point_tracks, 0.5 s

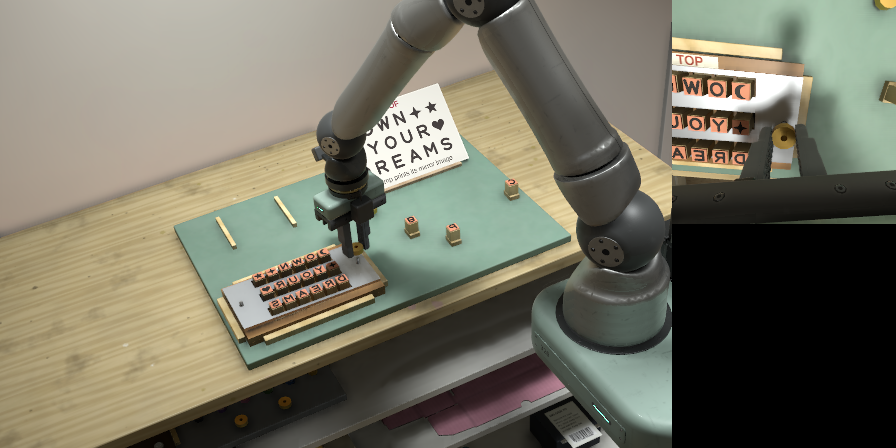R 33 36 1630, 11 78 61, 82 -42 39, 22. Base. Camera 1107, -12 -78 -61
0: (347.3, 186.8, 1.557)
1: (344.5, 249.7, 1.622)
2: (364.8, 239.0, 1.638)
base: (0.000, 0.000, 0.000)

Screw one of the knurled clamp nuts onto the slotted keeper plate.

0: (348.6, 192.3, 1.561)
1: (347.5, 253.8, 1.628)
2: (364.1, 244.9, 1.642)
